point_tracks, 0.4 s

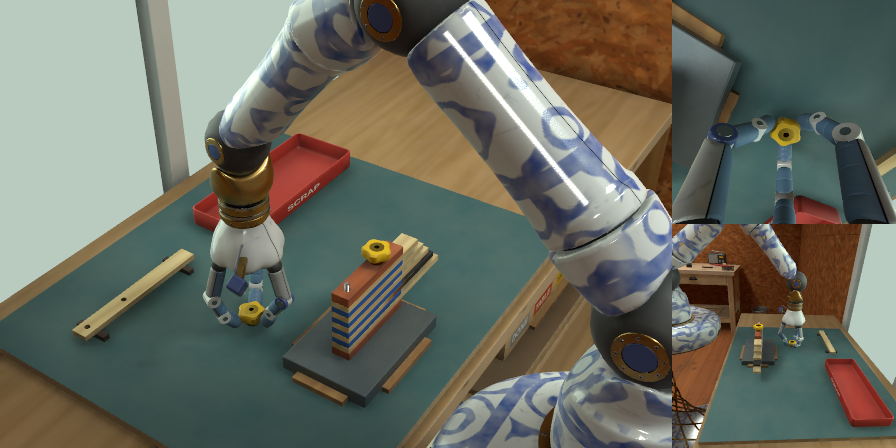R -105 110 1134, 1 81 58, -84 -31 44, 29, tips 0 -20 147, 21 13 147, -19 12 146. Base. Camera 1638, -1 -81 -58
0: (245.8, 233.8, 1.064)
1: (267.9, 316.3, 1.123)
2: (237.3, 303.0, 1.145)
3: (0.000, -0.020, 0.147)
4: (0.021, 0.013, 0.147)
5: (-0.019, 0.012, 0.146)
base: (0.000, 0.000, 0.000)

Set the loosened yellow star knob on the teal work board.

0: (247.2, 240.3, 1.069)
1: (264.0, 319.8, 1.132)
2: (243.2, 310.0, 1.148)
3: (0.000, -0.013, 0.144)
4: (0.012, 0.007, 0.143)
5: (-0.011, 0.007, 0.143)
